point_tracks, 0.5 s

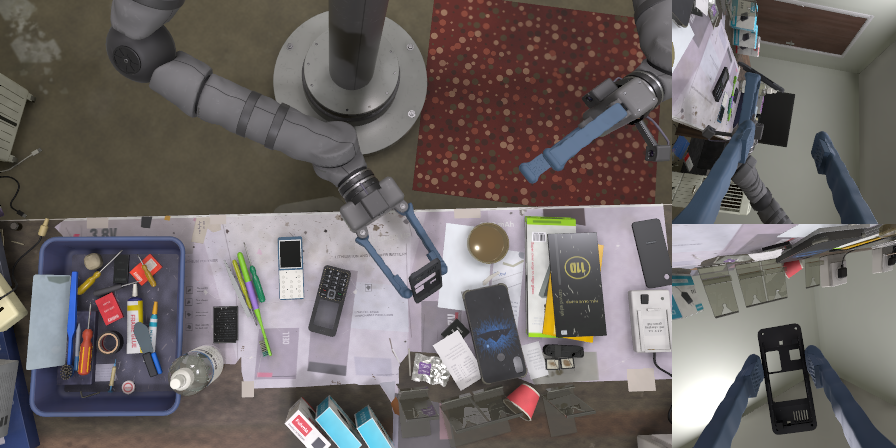R 134 84 760, 55 82 -15, 84 -55 5, 50. L 303 -88 702, -81 59 -8, 1 -12 -99, 68. Camera 901, 1 -12 -99
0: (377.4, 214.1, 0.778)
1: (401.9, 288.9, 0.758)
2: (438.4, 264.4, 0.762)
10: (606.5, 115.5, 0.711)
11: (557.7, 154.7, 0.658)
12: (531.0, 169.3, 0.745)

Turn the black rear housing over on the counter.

0: (351.5, 237.3, 0.740)
1: (416.8, 287.9, 0.713)
2: (423.7, 263.6, 0.761)
10: (584.1, 126.4, 0.713)
11: (533.6, 166.4, 0.660)
12: (509.8, 179.5, 0.747)
